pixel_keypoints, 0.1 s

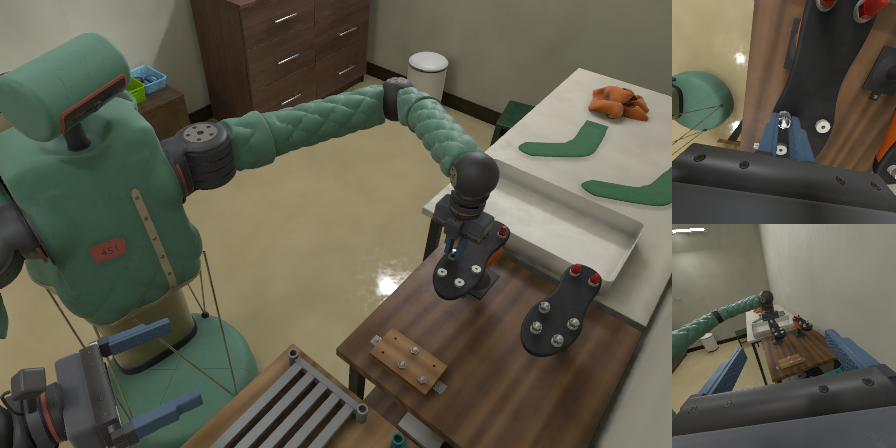R -195 167 574, 85 -31 43, 52 53 -66, 110. L 257 58 1027, -1 72 70, 76 46 -46, 15. Camera 928, 1 -72 -70

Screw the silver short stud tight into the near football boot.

R232773500325650500356766500 L627477501620544499613531501
